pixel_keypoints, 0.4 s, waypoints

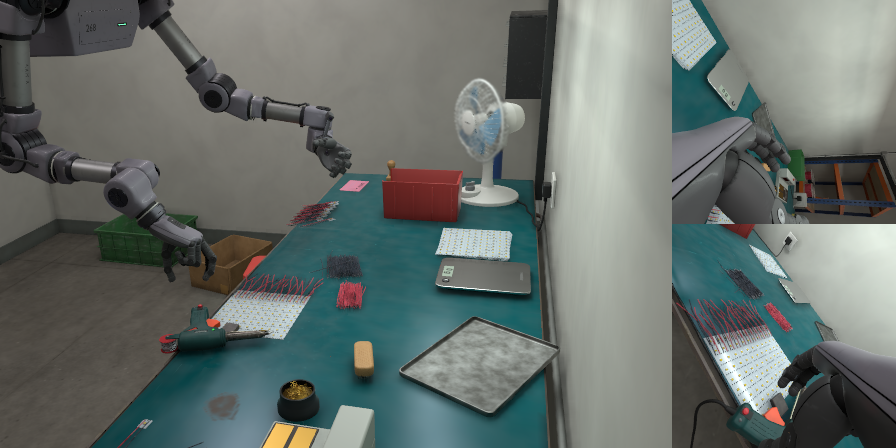R -319 110 1338, 5 97 22, 99 -7 8, 58, tips 15 10 124, 24 84 126, 5 83 125, -11 40 66, -27 38 59. L -20 -190 1589, -33 7 -94, -82 -52 25, 58, tips 15 -10 124, 24 -84 126, 5 -84 125, -14 -83 122, -36 -84 109. Base. Camera 683, -4 -93 -35

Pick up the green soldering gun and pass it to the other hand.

R358555529347633529379630528t500500500i500500500m500500500r500500500l500500500 L506392500480379499503399500t500500500i500500500m500500500r500499500l500500500
